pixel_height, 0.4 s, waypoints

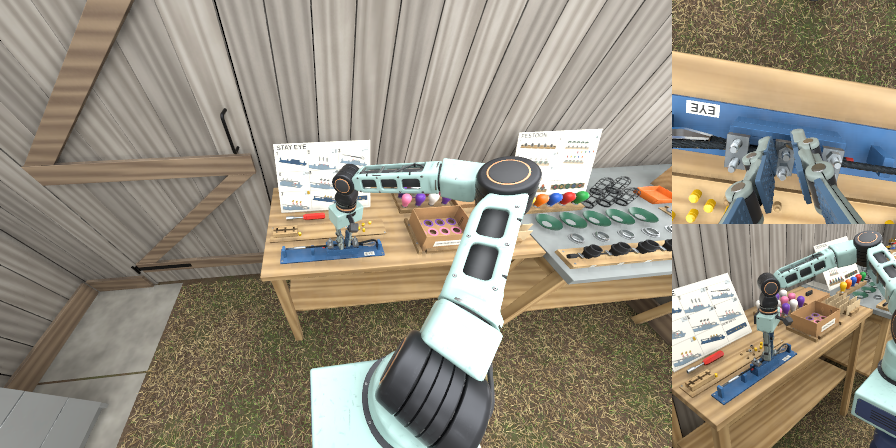R 30 645 517, 0 100 1, -86 0 -51, 18. Base. Camera 725, 0 73 69, 100 0 0

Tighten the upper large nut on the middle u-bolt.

R344241081500436500499
